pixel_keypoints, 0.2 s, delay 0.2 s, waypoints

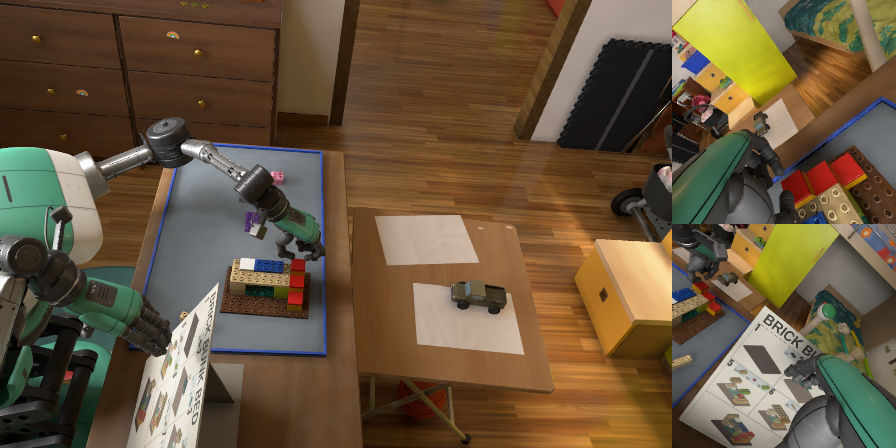R -329 171 893, -12 70 71, 99 6 10, 96, tips 15 -12 123, 21 106 124, 4 106 125, -13 107 122, -28 104 102. L -81 78 1257, -12 70 71, -99 -9 -8, 8, tips 18 -31 106, 18 -64 108, 7 -43 73, -10 -40 66, -21 -39 59. Base. Camera 1821, 11 -70 -71

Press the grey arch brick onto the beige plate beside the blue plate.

R279589499 L467495499454550499470552500t500500500i500501500m500500501r500500500l500500500 B500500500
